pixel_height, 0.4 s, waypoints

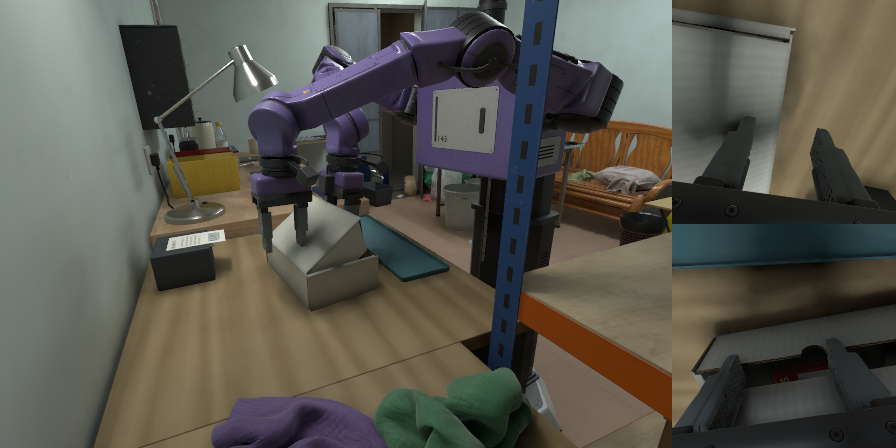R -10 260 708, -12 99 -6, 48 0 -88, 76. L -107 238 594, -5 100 -2, -89 -5 -44, 53. Base. Camera 340, -2 33 94, 100 6 0

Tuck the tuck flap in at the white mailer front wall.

R337226082499500500501 L285243096500499500501 B500500500
